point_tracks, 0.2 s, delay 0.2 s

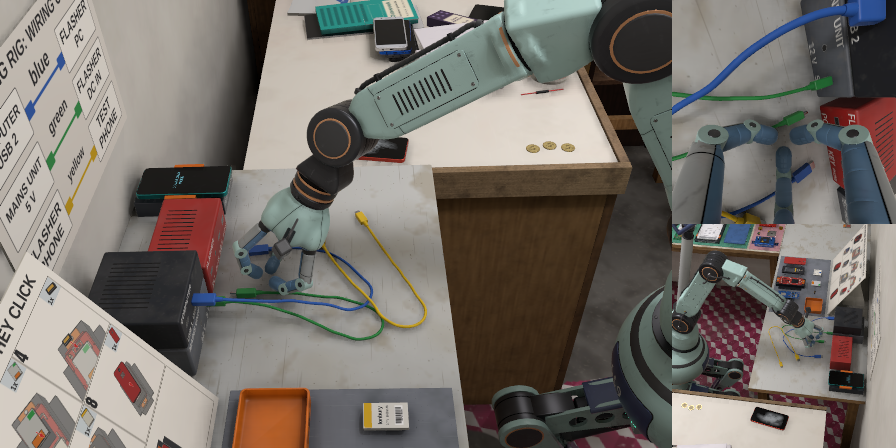R -100 76 979, -44 75 49, -67 -64 38, 16, tips 0 -16 133, 14 8 133, -14 8 132. Camera 1535, -5 -74 -67
0: (299.5, 212.3, 0.920)
1: (272.5, 285.5, 0.972)
2: (256.4, 268.4, 0.986)
3: (0.000, -0.016, 0.133)
4: (0.014, 0.008, 0.133)
5: (-0.014, 0.008, 0.132)

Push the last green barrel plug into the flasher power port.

0: (294.5, 229.0, 0.923)
1: (266.8, 299.7, 0.977)
2: (252.1, 282.0, 0.992)
